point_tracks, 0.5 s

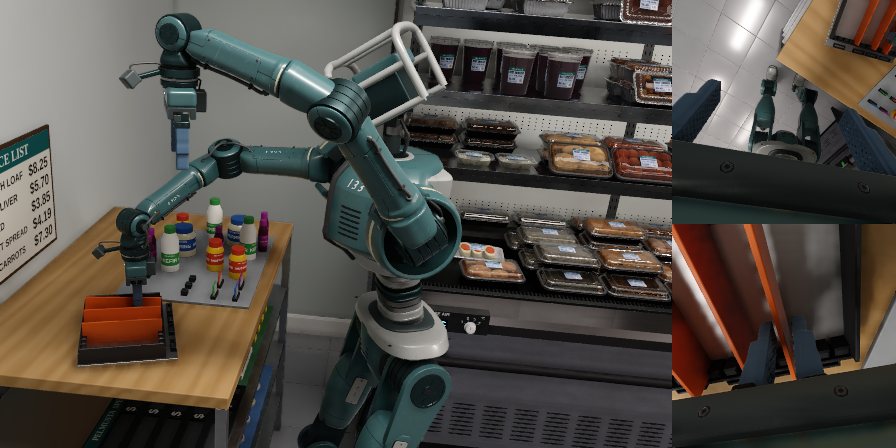R -481 191 1676, -5 93 36, -26 -36 89, 16. L -278 -125 1225, -7 93 35, -28 -35 89, 110. Base. Camera 850, 7 -93 -35
0: (134.5, 256.5, 1.632)
1: (137.2, 305.1, 1.659)
2: (137.1, 298.2, 1.692)
10: (178.4, 84.6, 1.183)
11: (175.9, 143.3, 1.283)
12: (181.7, 162.6, 1.167)
base: (0.000, 0.000, 0.000)

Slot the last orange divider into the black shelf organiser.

0: (110.7, 239.0, 1.598)
1: (112.8, 289.1, 1.624)
2: (113.2, 282.4, 1.656)
10: (178.4, 84.7, 1.183)
11: (175.9, 143.4, 1.283)
12: (181.7, 162.7, 1.167)
